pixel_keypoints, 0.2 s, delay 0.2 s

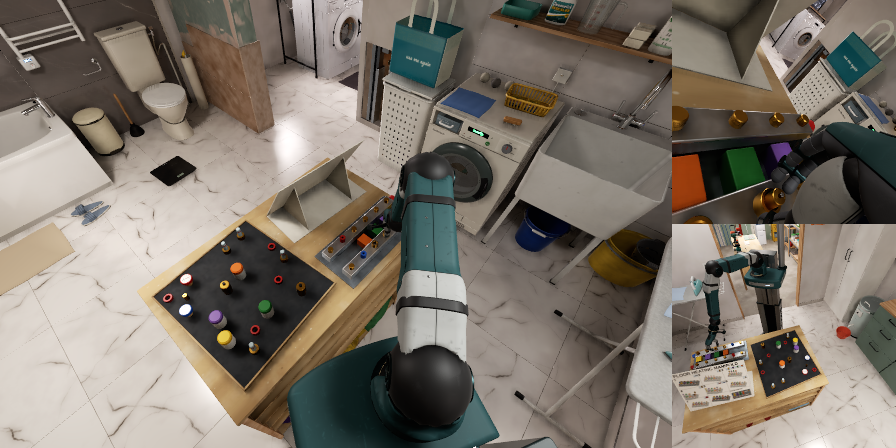R 194 25 1158, 0 62 79, 14 -78 61, 30, tips 15 26 125, 24 71 125, 6 70 125. Base. Head -18 52. Camera 1001, 0 -62 -79

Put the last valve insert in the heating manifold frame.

R554472484549509488550498483t500500500i500497500m500497500 B500500500
